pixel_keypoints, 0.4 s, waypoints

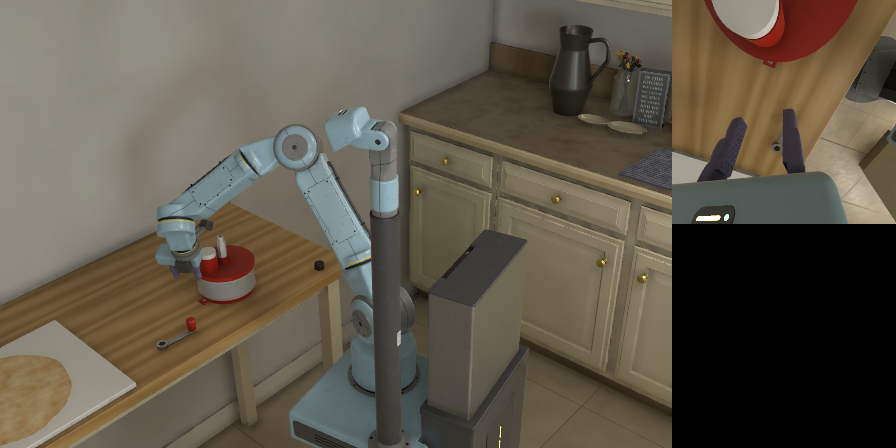R -340 123 1993, 11 67 74, 98 7 -21, 44. Base. Camera 1222, -5 -86 -50

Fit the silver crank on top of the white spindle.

R317611468319658468342666464 B500500500
